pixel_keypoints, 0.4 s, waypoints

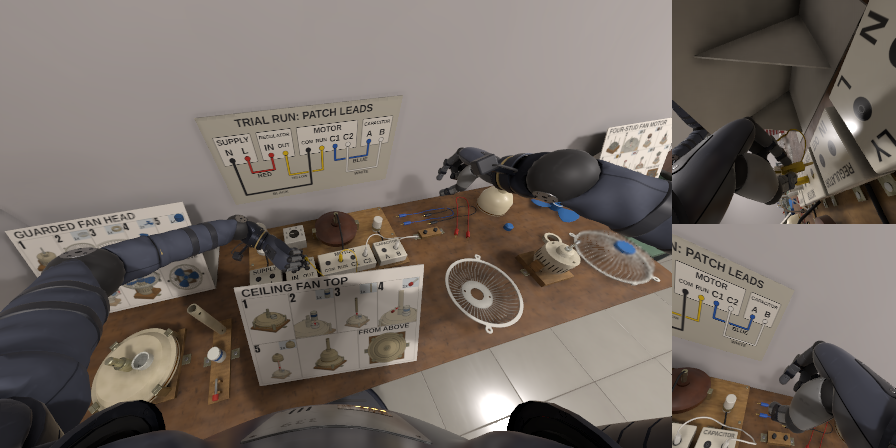R 251 -95 526, -26 36 89, 0 -93 37, 14, tips 15 26 125, 15 68 126, 7 43 74, -10 40 66, -21 39 60. L -97 115 707, 76 13 63, -42 -65 64, 1, tips 15 -34 124, 16 -56 125, 7 -45 63, -10 -42 56, -22 -42 51. Base. Head 0 50. Camera 714, 0 -64 -77

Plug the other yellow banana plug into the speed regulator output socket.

R649388501606450498604427503t500500500i499499500m500500500r500500500l500500500 L432552507467552503468556511t502484494i503517493m500500501r500500500l500500500 B500500500 E500500
